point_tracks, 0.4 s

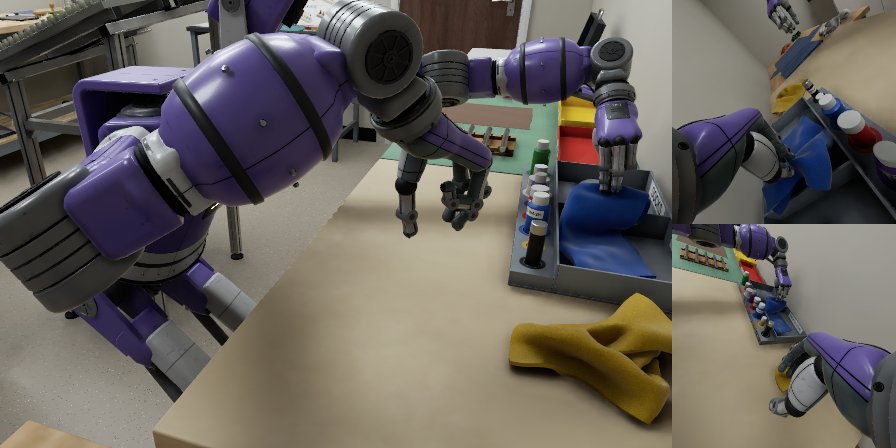R 106 -5 596, -4 85 52, 90 -20 39, 40, tips 15 19 125, 24 74 125, 6 74 125, -10 40 66. L 461 -66 923, 12 96 26, 30 -28 91, 2, tips 14 -33 125, 23 -49 125, 6 -51 126, -10 -43 55. Base. Camera 455, 0 -89 -45
0: (448.4, 112.9, 0.533)
1: (408.9, 224.0, 0.584)
2: (455.0, 213.3, 0.607)
3: (0.015, 0.019, 0.125)
4: (0.024, 0.074, 0.125)
5: (0.006, 0.074, 0.125)
6: (-0.010, 0.040, 0.066)
10: (608.7, 111.9, 0.892)
11: (607.2, 182.4, 0.933)
12: (609.2, 185.2, 0.913)
13: (0.014, -0.033, 0.125)
14: (0.023, -0.049, 0.125)
15: (0.006, -0.051, 0.126)
16: (-0.010, -0.043, 0.055)
base: (0.000, 0.000, 0.000)

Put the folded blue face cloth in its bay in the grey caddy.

0: (448.4, 112.9, 0.533)
1: (408.7, 224.1, 0.584)
2: (455.1, 213.3, 0.607)
4: (0.024, 0.074, 0.126)
5: (0.006, 0.075, 0.125)
10: (607.8, 114.7, 0.896)
11: (606.2, 184.7, 0.937)
12: (607.9, 187.4, 0.918)
13: (0.018, -0.066, 0.112)
14: (0.019, -0.034, 0.119)
15: (0.005, -0.036, 0.117)
